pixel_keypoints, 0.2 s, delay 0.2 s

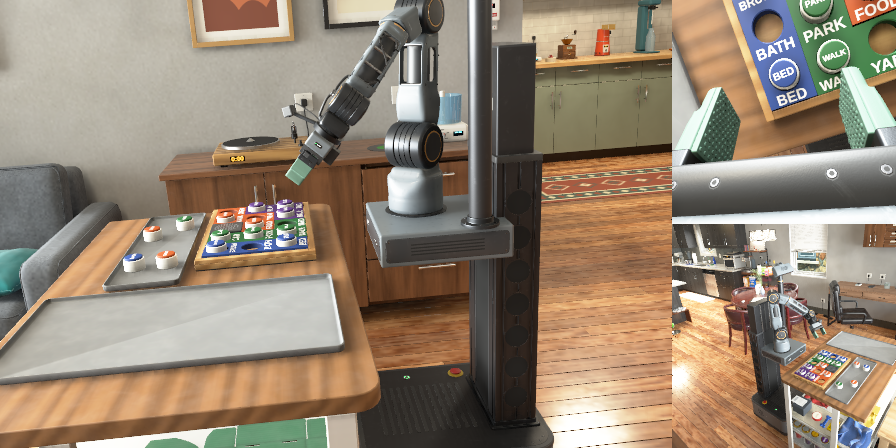R -83 -117 1429, -59 75 30, 12 -29 95, 80. Base. Camera 1291, -7 -95 -29

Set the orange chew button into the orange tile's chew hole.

R491360501456430501463415501
